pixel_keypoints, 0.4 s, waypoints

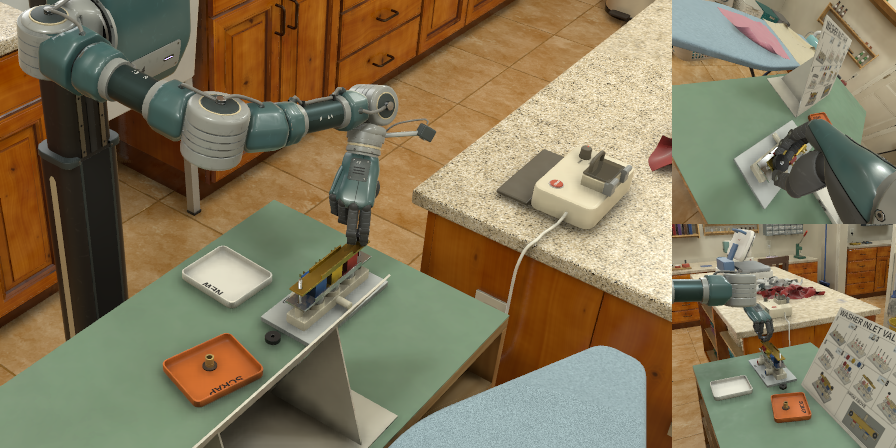R 43 14 1809, -5 80 60, -21 58 -79, 19, tips 15 30 124, 24 64 125, 6 64 125, -10 42 56, -22 42 51. Base. Camera 2045, 5 -80 -59

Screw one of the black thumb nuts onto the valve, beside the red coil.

R529424500524498501524521498t500497500i500503500m500503501r500500500l500500500 B500500500
